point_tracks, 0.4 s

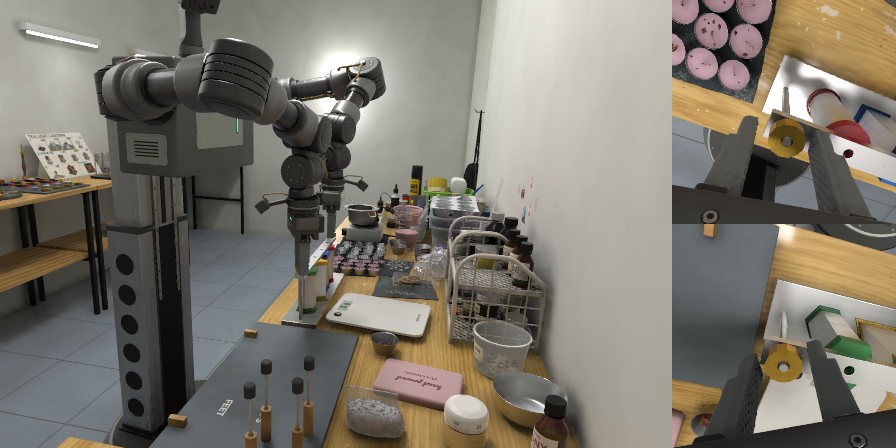R -75 91 973, -3 97 24, -27 -24 93, 35. L -13 21 1264, -3 97 24, -5 23 -97, 40. Base. Camera 461, 4 -97 -24
0: (301.6, 211.2, 0.944)
1: (303.2, 269.4, 0.947)
2: (298.2, 261.0, 0.999)
10: (331.8, 188.6, 1.236)
11: (329.8, 233.3, 1.235)
12: (331.0, 228.0, 1.293)
base: (0.000, 0.000, 0.000)

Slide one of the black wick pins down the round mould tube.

0: (302.4, 195.5, 0.913)
1: (304.3, 255.7, 0.916)
2: (298.6, 247.8, 0.968)
10: (332.6, 168.9, 1.222)
11: (331.3, 214.2, 1.221)
12: (331.0, 209.6, 1.279)
